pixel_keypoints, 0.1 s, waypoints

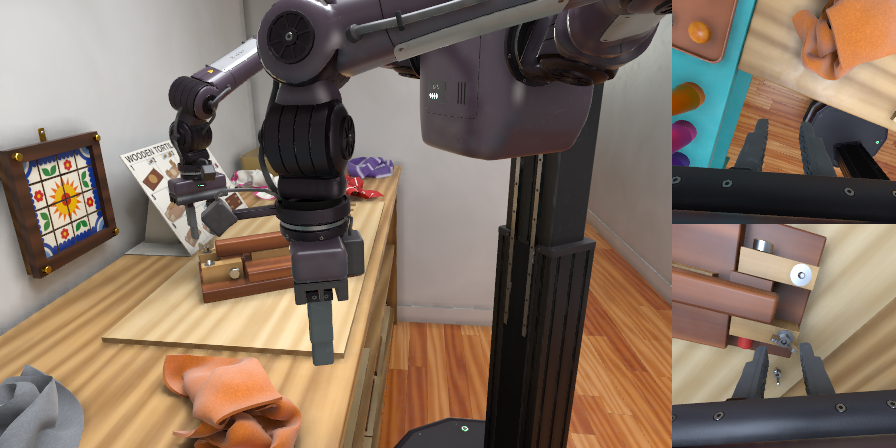R -287 15 1028, 4 94 33, -79 23 -57, 31. L -15 120 485, 4 94 32, -12 -32 94, 31. Base. Camera 1279, -4 -95 -32

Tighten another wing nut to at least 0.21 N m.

R362444506380518507359527504 L477510499482654499485695499 B500500500
